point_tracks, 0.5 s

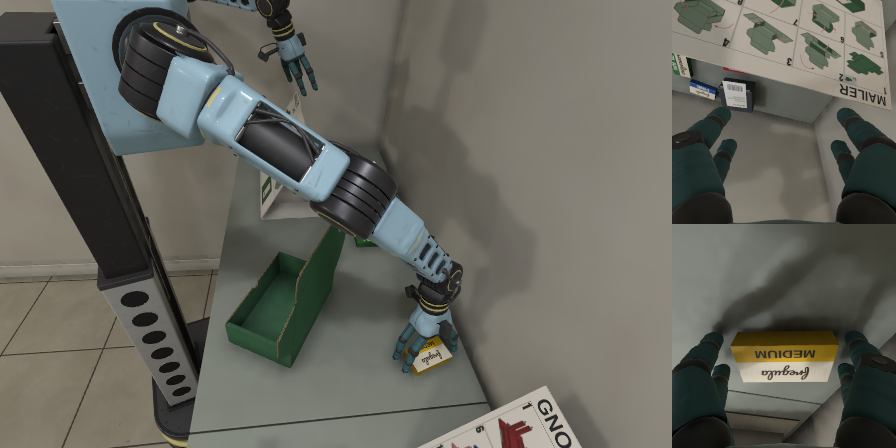R 204 288 769, 1 87 49, 91 -21 36, 112, tips 19 -66 131, 19 66 131, -19 66 131, -19 -66 131. L -104 -429 1019, 25 62 75, -44 -62 66, 101, tips 19 58 131, 19 -58 131, -19 -58 132, -19 58 131. Base. Camera 1524, 8 -75 -66
0: (431.7, 310.0, 0.710)
1: (400.5, 359.7, 0.745)
2: (447.7, 339.8, 0.792)
3: (0.019, -0.066, 0.131)
4: (0.019, 0.066, 0.131)
5: (-0.019, 0.066, 0.131)
6: (-0.019, -0.066, 0.131)
10: (286.1, 40.2, 0.930)
11: (293.5, 74.2, 1.059)
12: (308.2, 87.8, 0.980)
13: (0.019, 0.058, 0.131)
14: (0.019, -0.058, 0.131)
15: (-0.019, -0.058, 0.132)
16: (-0.019, 0.058, 0.131)
base: (0.000, 0.000, 0.000)

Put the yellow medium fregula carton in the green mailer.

0: (431.7, 310.1, 0.710)
1: (407.0, 357.1, 0.751)
2: (442.1, 342.3, 0.786)
3: (0.019, -0.055, 0.131)
4: (0.019, 0.056, 0.131)
5: (-0.019, 0.057, 0.131)
6: (-0.019, -0.051, 0.132)
10: (286.2, 40.2, 0.930)
11: (293.5, 74.3, 1.058)
12: (308.2, 87.8, 0.980)
13: (0.019, 0.059, 0.131)
